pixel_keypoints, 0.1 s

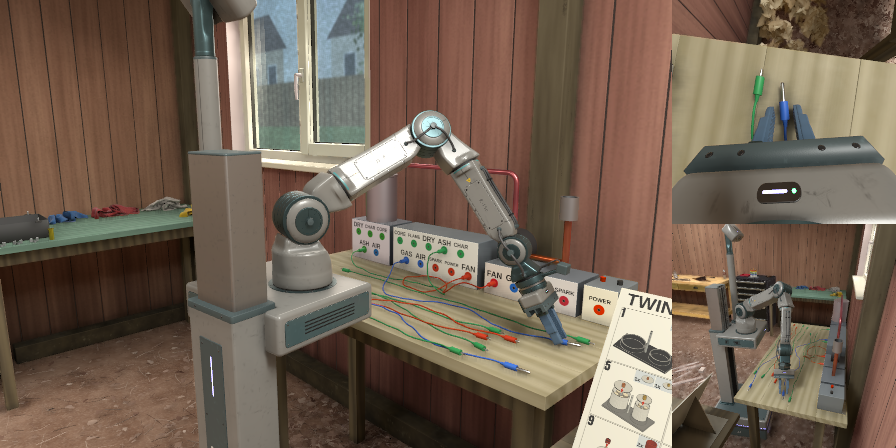R 521 263 1222, 42 90 -13, -59 16 -79, 26. Base. Camera 522, -2 -98 -19

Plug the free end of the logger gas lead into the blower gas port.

R696599501722664501717674501 B500500500
